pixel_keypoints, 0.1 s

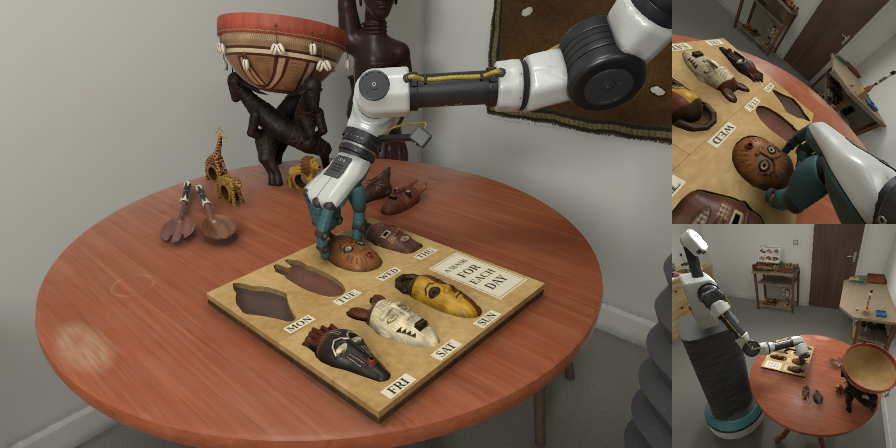R 6 31 874, 3 91 41, -71 30 -63, 37, tips 15 10 124, 15 79 126, 7 45 62, -10 43 56, -22 42 51. Base. Camera 436, -4 -90 -42

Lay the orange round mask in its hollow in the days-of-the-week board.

R501415497516515499488533495t500495500i500506500m500499501r500500501l501499501 B500500500
